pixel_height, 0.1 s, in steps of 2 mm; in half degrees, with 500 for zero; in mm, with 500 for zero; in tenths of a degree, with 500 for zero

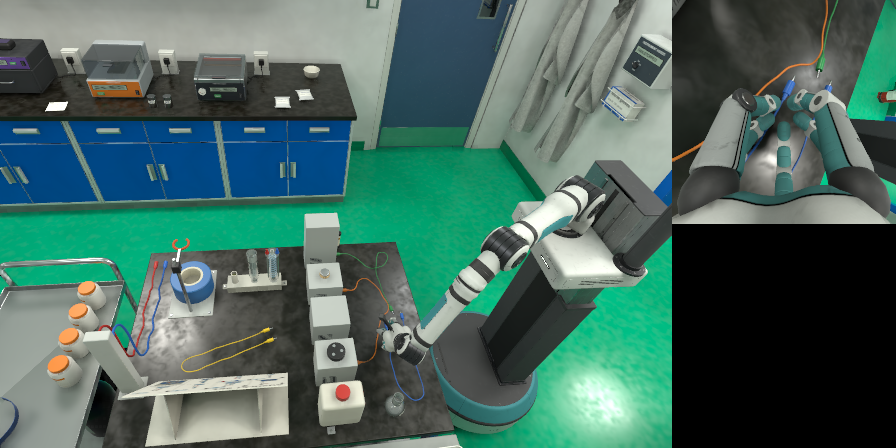R 296 1287 737, -6 75 66, 97 21 -15, 25, tips 0 -20 147, 19 -6 147, 12 16 147, -12 17 147, -19 -6 147. Base. Camera 1330, 5 71 70, 100 -8 0

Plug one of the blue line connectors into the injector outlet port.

R390331021500500500500t500501500i500500500m500500500r500500500l499500500
